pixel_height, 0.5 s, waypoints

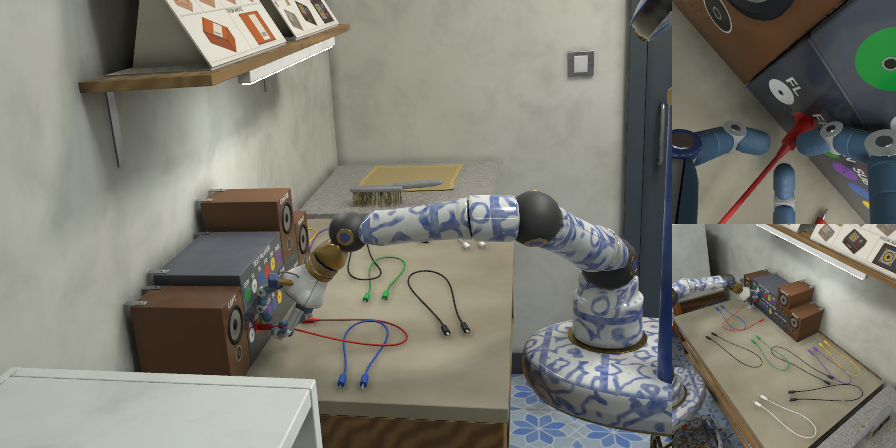R -174 632 1366, -64 76 11, -9 -22 97, 25, tips 0 -21 133, 17 10 133, -18 10 133. Base. Camera 687, -3 30 95, 100 8 0

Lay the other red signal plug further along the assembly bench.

R278324061500500500501t500501500i500500500m499500500 B500500500
